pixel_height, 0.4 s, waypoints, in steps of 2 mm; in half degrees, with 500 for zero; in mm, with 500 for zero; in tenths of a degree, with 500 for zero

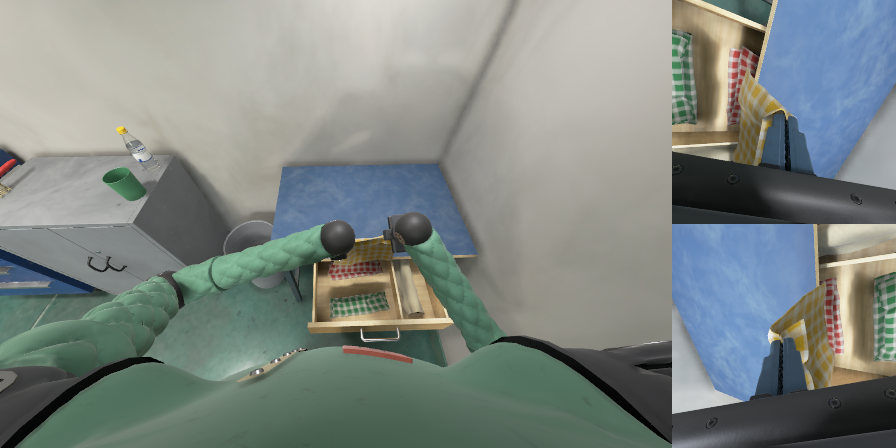R 187 648 414, -3 88 47, 11 47 -88, 2. L 0 650 391, -2 88 47, -11 -47 88, 2. Base. Camera 1655, 0 81 58, 100 0 0

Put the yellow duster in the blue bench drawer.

R390235504500500500499 L335241503500500500498 B500500500
